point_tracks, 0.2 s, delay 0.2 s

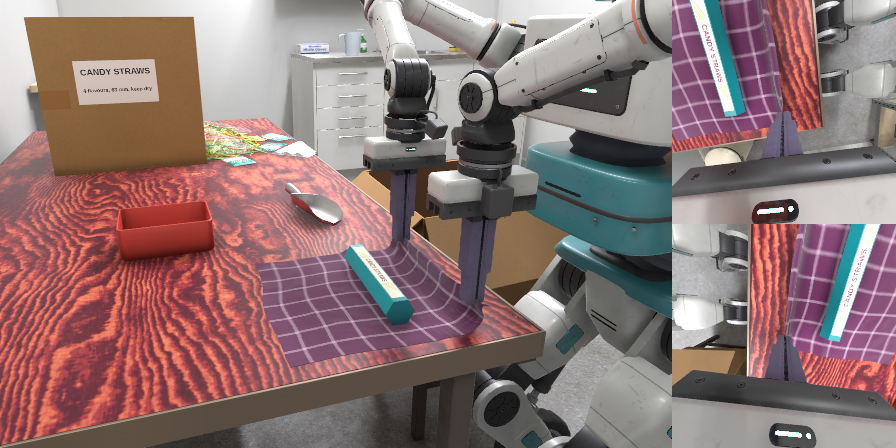R 113 15 931, 0 94 35, -96 10 -27, 2. L 182 91 718, 0 93 36, 96 -11 26, 2. Camera 385, -1 -94 -35
0: (403.0, 164.0, 0.889)
1: (405.9, 230.8, 0.934)
2: (393.9, 232.1, 0.928)
10: (479.4, 206.6, 0.675)
11: (478.2, 289.9, 0.721)
12: (463.6, 292.2, 0.715)

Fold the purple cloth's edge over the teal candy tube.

0: (374.7, 142.9, 0.863)
1: (379.9, 212.5, 0.908)
2: (365.7, 213.9, 0.901)
10: (439.5, 177.1, 0.645)
11: (440.7, 266.2, 0.691)
12: (426.1, 268.3, 0.685)
